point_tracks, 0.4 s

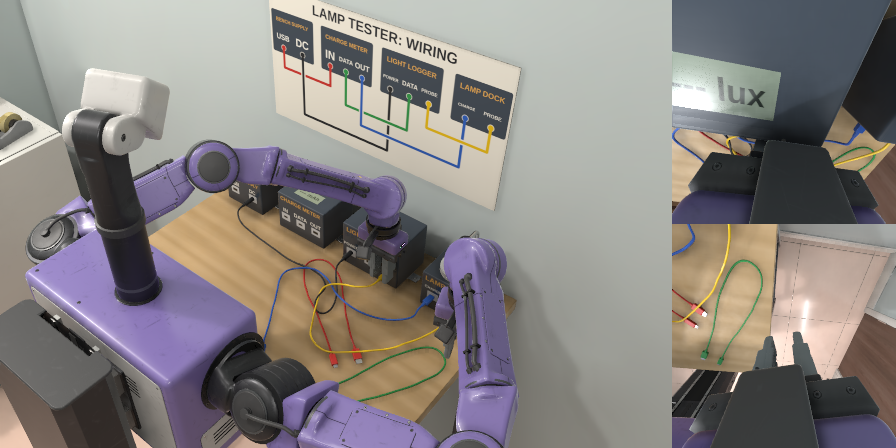R 212 218 1201, 0 76 65, 93 24 -28, 26. L 97 104 1492, 2 75 66, 78 41 -48, 22. Base. Camera 1104, 0 -76 -65
0: (467.1, 302.5, 1.123)
1: (445.7, 346.3, 1.208)
2: (471.6, 354.0, 1.195)
10: (382.0, 229.8, 1.413)
11: (388.4, 276.0, 1.482)
12: (372.6, 267.5, 1.502)
base: (0.000, 0.000, 0.000)

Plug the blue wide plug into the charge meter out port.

0: (466.8, 302.5, 1.122)
1: (445.4, 346.3, 1.207)
2: (471.4, 354.1, 1.194)
10: (358.2, 227.8, 1.361)
11: (363.3, 279.6, 1.422)
12: (351.9, 264.1, 1.457)
base: (0.000, 0.000, -0.001)
